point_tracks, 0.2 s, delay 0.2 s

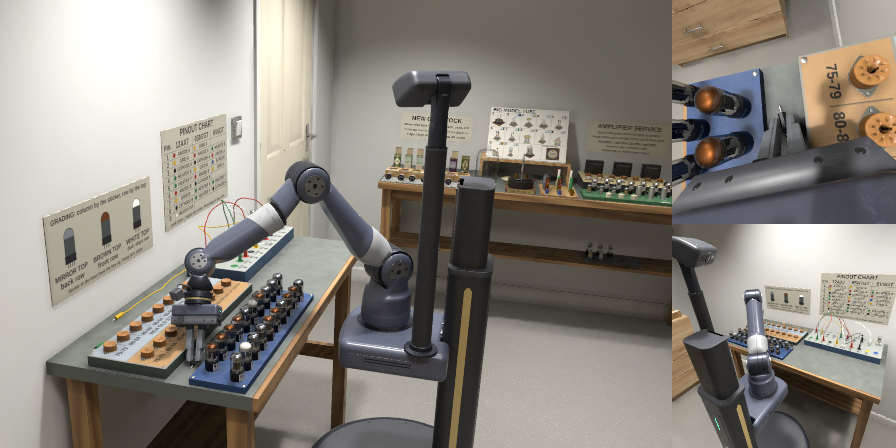R -335 313 1491, -1 97 -25, -99 2 10, 11. Base. Camera 767, 3 -96 -29
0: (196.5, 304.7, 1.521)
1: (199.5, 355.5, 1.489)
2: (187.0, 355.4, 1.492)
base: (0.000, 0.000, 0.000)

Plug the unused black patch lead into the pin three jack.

0: (196.8, 299.3, 1.518)
1: (197.8, 350.1, 1.486)
2: (189.5, 350.1, 1.488)
